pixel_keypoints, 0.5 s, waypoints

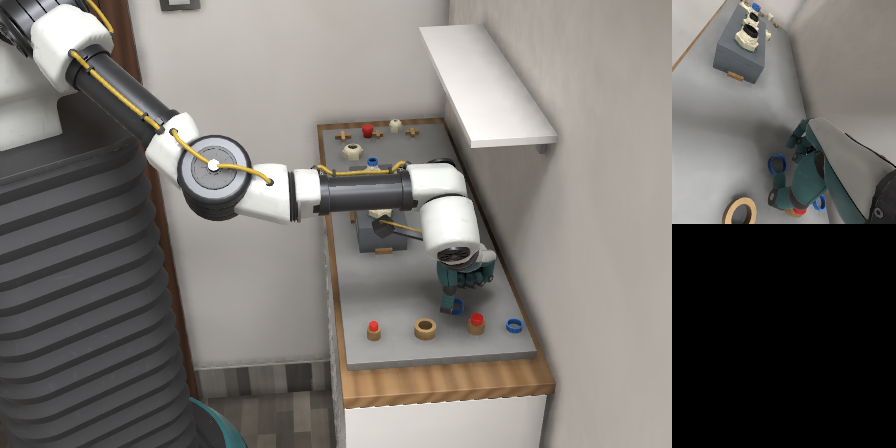R 185 116 1219, 4 84 54, 39 -51 77, 25, tips 17 19 107, 16 75 107, 6 43 74, -10 40 66, -21 39 59. Base. Camera 796, -3 -84 -54

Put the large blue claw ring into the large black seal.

R620533509613640507622613510t500499501m500500500r500500500l499500500 B500500500
